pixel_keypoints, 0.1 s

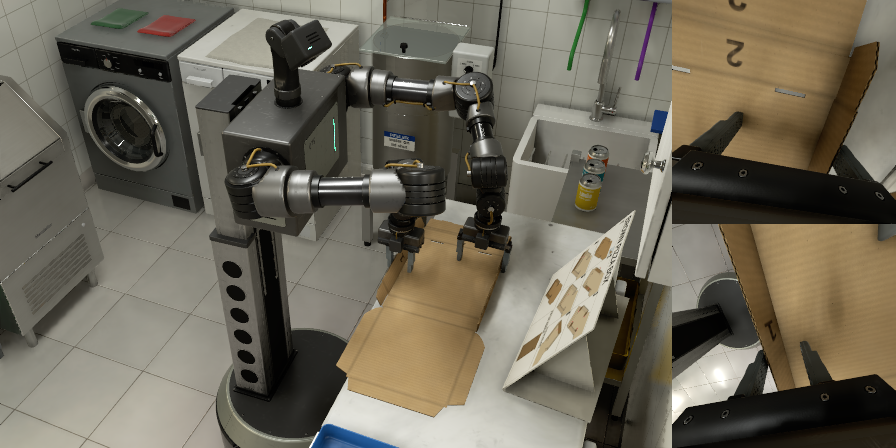R 169 107 1910, 4 79 62, 91 23 -35, 45. L 387 99 1931, 2 78 62, 91 25 -33, 109. Base. Camera 1290, -3 -79 -61

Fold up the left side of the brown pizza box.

R564507500551554500574564500 L647506504668568502618550505 B500500500
